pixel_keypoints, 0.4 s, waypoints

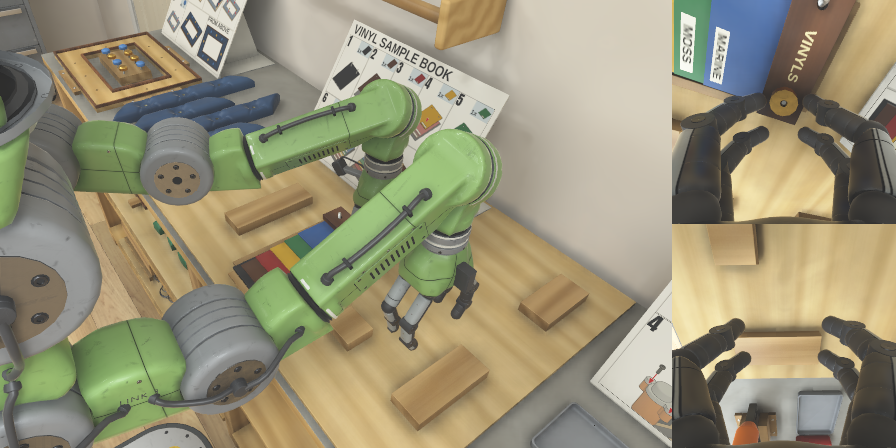R 125 130 708, -2 75 66, 80 -39 46, 71, tips 18 -43 147, 18 43 147, -18 43 146, -18 -43 146. L 70 26 894, -2 75 66, 57 -53 63, 33, tips 19 24 146, 18 -24 146, -18 -23 146, -18 23 146. Base. Camera 1447, 2 -75 -66

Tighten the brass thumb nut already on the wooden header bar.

R601547500563662498612614501t500500500i500501500m500500500r500500500 L545431513534499512543525512t500500500i500500500m500499500r500501500 B500500500
